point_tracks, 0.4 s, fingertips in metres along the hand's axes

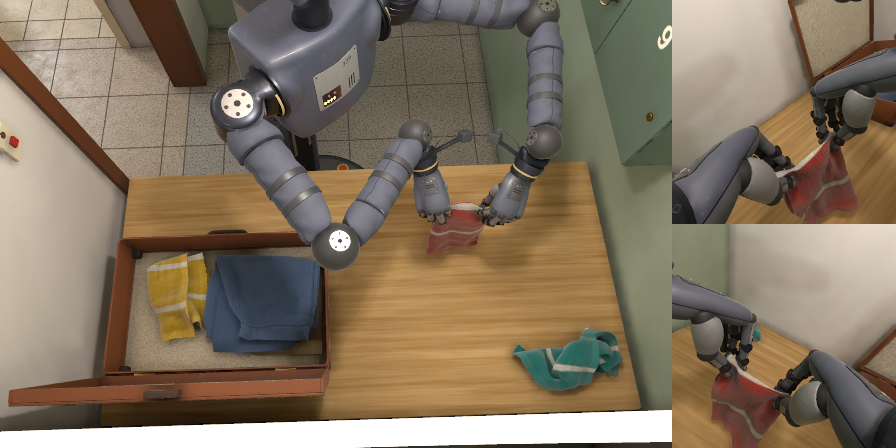R 261 -31 1245, 33 35 87, 11 91 -41, 3, tips 17 35 125, 22 52 126, 6 55 126, -13 47 121, -27 49 110. L 348 -27 1243, -28 31 91, 26 -89 38, 4, tips 15 -32 125, 22 -50 126, 3 -52 127, -13 -44 121, -28 -49 109. Base. Camera 1402, -2 -35 -94
0: (435.8, 189.4, 1.141)
1: (443.1, 205.5, 1.250)
2: (445.0, 214.2, 1.241)
3 thumb: (0.017, 0.035, 0.125)
4 index: (0.022, 0.052, 0.126)
5 middle: (0.006, 0.055, 0.126)
6 ring: (-0.013, 0.047, 0.121)
7 little: (-0.027, 0.049, 0.110)
10: (510.1, 193.7, 1.134)
11: (481.6, 207.4, 1.247)
12: (480.0, 216.1, 1.239)
13 thumb: (0.015, -0.032, 0.125)
14 index: (0.022, -0.050, 0.126)
15 middle: (0.003, -0.052, 0.127)
16 ring: (-0.013, -0.044, 0.121)
17 little: (-0.028, -0.049, 0.109)
base: (0.000, 0.000, 0.000)

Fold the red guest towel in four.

0: (435.6, 189.5, 1.141)
1: (443.0, 206.2, 1.250)
2: (444.6, 213.7, 1.242)
3 thumb: (0.021, 0.081, 0.097)
4 index: (0.018, 0.024, 0.112)
5 middle: (0.005, 0.041, 0.119)
6 ring: (-0.013, 0.048, 0.122)
10: (510.8, 193.5, 1.133)
11: (482.2, 207.9, 1.246)
12: (480.9, 215.3, 1.239)
13 thumb: (0.021, -0.080, 0.099)
14 index: (0.017, -0.023, 0.111)
15 middle: (0.005, -0.035, 0.117)
16 ring: (-0.012, -0.042, 0.119)
17 little: (-0.028, -0.050, 0.109)
